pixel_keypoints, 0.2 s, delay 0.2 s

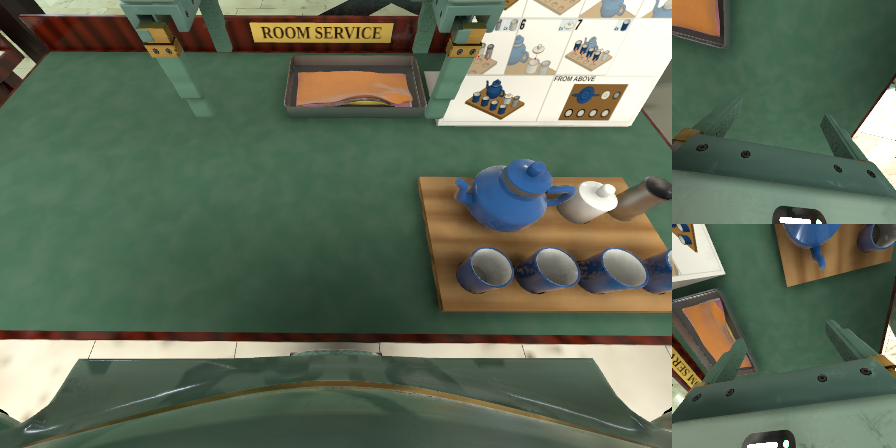R 113 -185 309, 1 42 91, -1 91 -42, 110. L -151 -187 310, -1 41 91, 0 91 -41, 110. Base. Head 0 63. Camera 1221, 0 -45 -89

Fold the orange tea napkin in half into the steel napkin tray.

R652094405588231448607341411 L277093404343338414371231445 B500500500
